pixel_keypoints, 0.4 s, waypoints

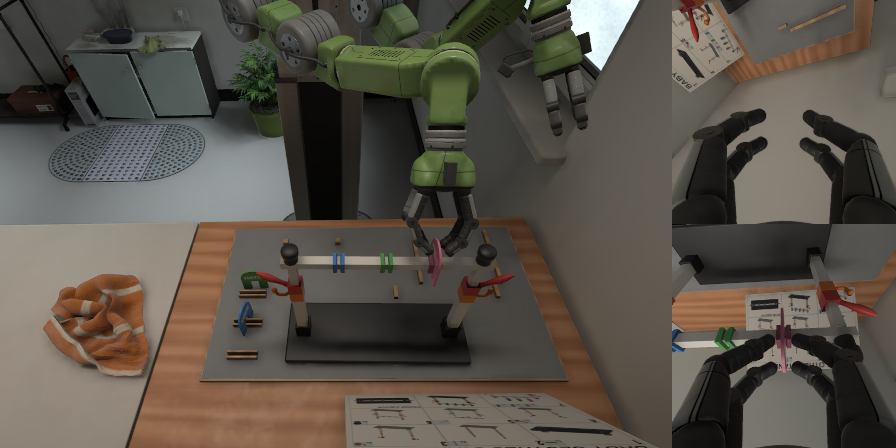R 162 33 584, -1 97 24, 100 2 -4, 17, tips 18 -17 146, 18 16 145, -18 16 146, -18 -16 145. L 419 -186 656, 38 87 31, 43 -47 78, 40, tips 18 28 146, 18 -28 146, -18 -27 146, -18 28 146. Base. Camera 786, -2 -66 -75

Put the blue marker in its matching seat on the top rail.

R606405495587518495613518495t500499500i500502501m500502500r500498501 L717244500728339497730350503t500500500i500500500m500501500r500500500 B500500500
